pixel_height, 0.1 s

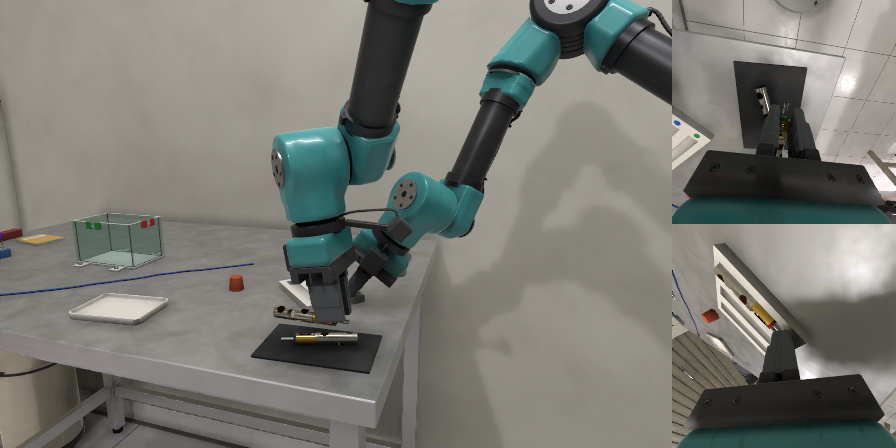R 29 264 707, -56 81 18, 77 59 -24, 0. L -5 225 520, 16 99 -6, -35 0 -94, 14. Camera 293, 0 21 98, 100 0 0

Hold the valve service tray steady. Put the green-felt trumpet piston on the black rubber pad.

R352287026500500500500 L335323053499491499486
